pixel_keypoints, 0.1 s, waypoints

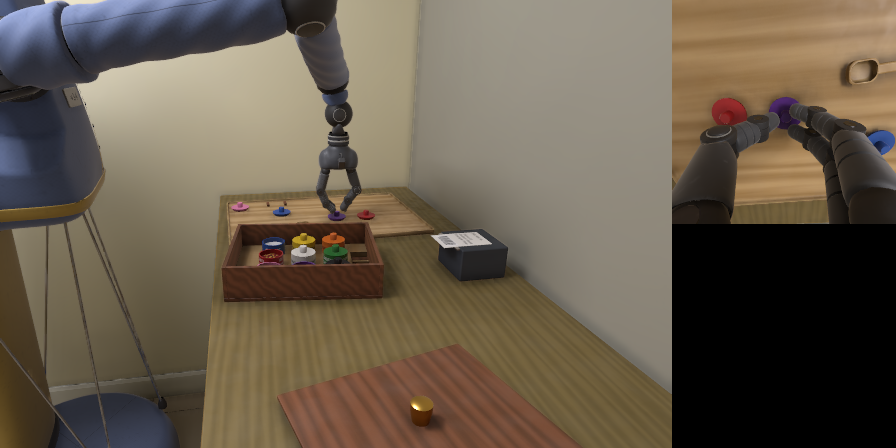R 6 -57 1409, -1 94 34, -100 1 -6, 11, tips 0 -18 177, 15 17 178, -15 16 178. Base. Camera 475, 1 -94 -34

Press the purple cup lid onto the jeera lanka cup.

R501418503504478503497478504t500504499i500498499m500498499 B500500500
